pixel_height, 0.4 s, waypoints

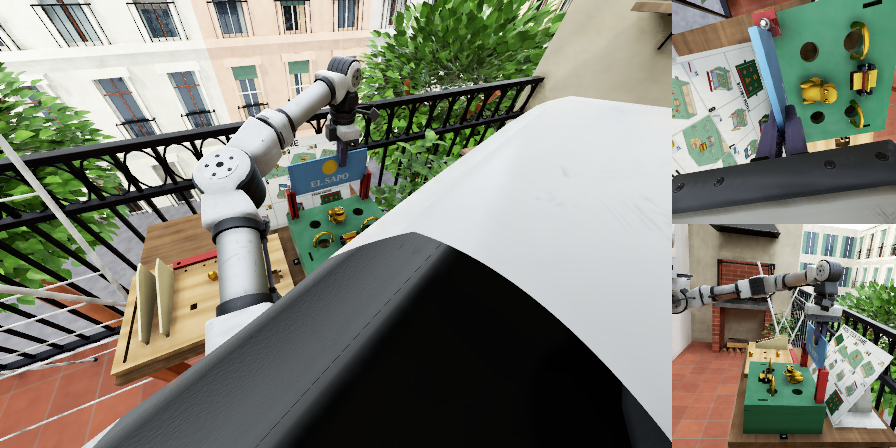R 17 363 599, -1 100 1, 39 1 -92, 5. Base. Camera 638, 0 73 68, 100 0 0

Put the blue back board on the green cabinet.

R340174228500500500495 B500500500
